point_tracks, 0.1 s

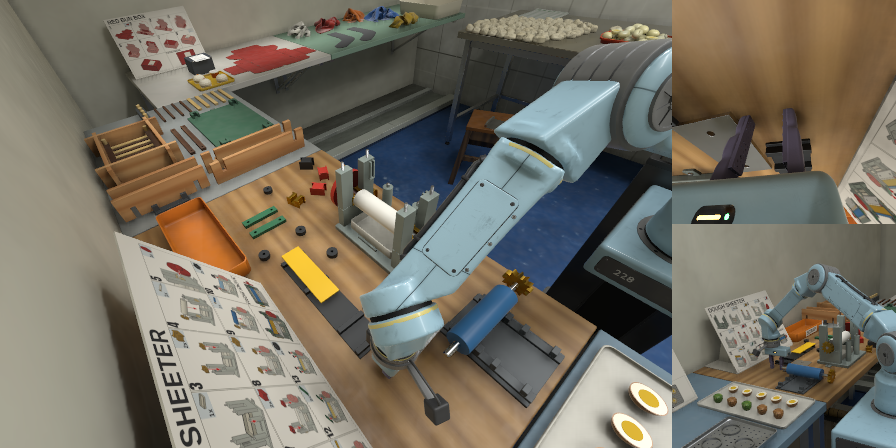R 89 238 501, 7 71 71, -75 50 -43, 34. Base. Camera 539, -6 -71 -70
0: (394.2, 334.7, 0.417)
1: (399.9, 355.7, 0.513)
2: (377.5, 378.8, 0.490)
base: (0.000, 0.000, 0.000)

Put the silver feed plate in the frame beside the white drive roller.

0: (394.8, 332.4, 0.419)
1: (400.3, 353.7, 0.515)
2: (378.1, 376.6, 0.492)
